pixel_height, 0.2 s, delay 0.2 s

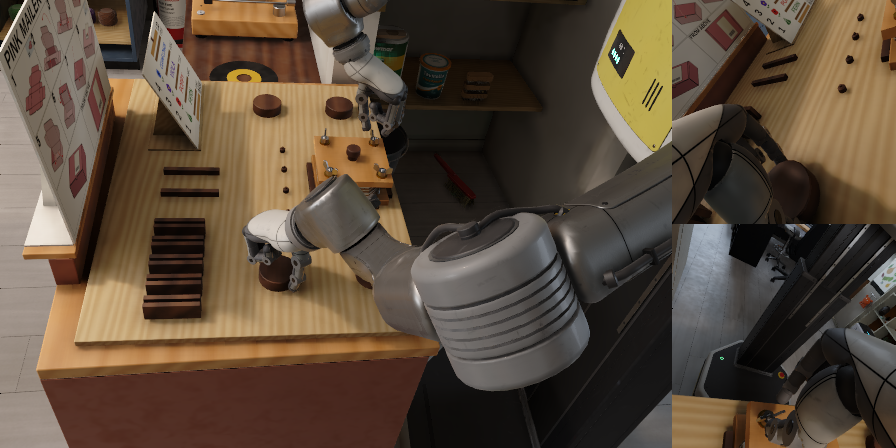R 147 625 924, 0 100 0, 94 0 -35, 9, tips 16 32 134, 17 68 136, 7 47 80, -11 44 71. L -15 704 626, 0 100 0, 78 0 -63, 37, tips 12 -11 134, 19 -80 135, 7 -49 67, -11 -46 60. Base. Camera 735, 8 69 72, 99 -11 0

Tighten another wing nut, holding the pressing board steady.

R375130100500500500501t500500500i500500500m500500500r500500500 L275269027500499500485t502469495i501525493m500500500r500500500 B500500500
